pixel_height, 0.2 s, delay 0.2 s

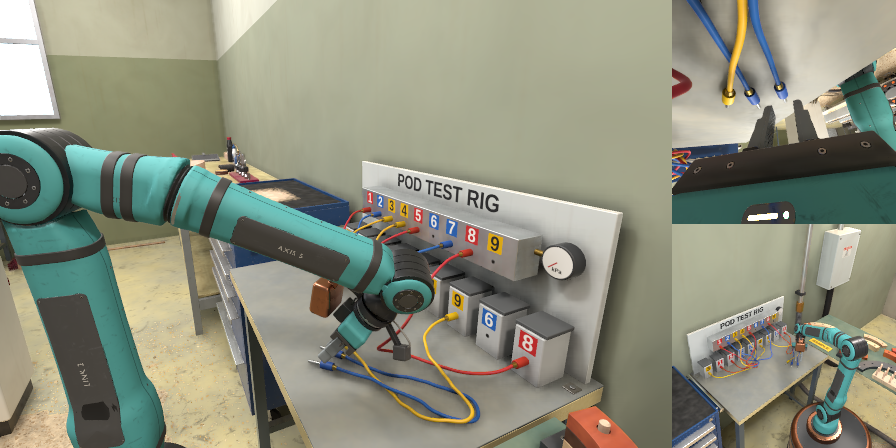R -23 434 621, -58 76 28, -43 1 -90, 27. Camera 479, -1 28 96, 100 2 0

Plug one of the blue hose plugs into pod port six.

R329362016500499501500
